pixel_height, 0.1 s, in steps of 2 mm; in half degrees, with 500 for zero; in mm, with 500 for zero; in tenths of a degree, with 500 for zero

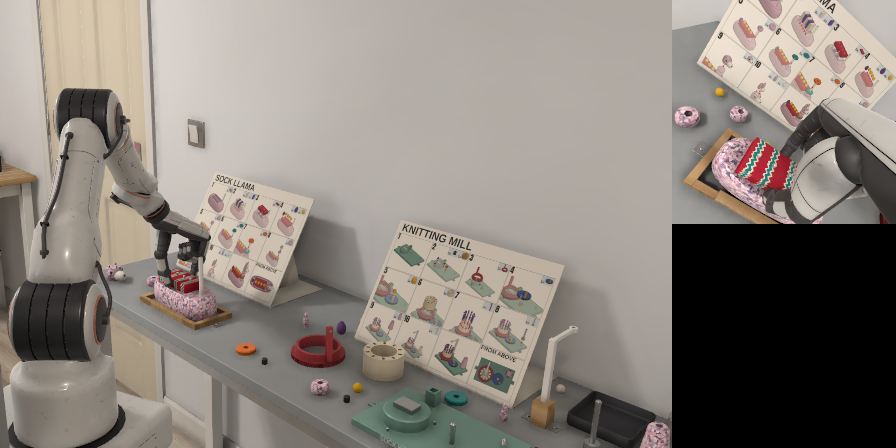R -367 646 1668, 0 100 0, 69 1 73, 32, tips 22 28 176, 21 99 177, 9 64 89, -15 61 80, -31 59 72. Base. Camera 1552, 1 29 96, 100 -3 0

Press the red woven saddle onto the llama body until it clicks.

R181273455500500500485t502528494i503476494m500500500r500500500l501500500
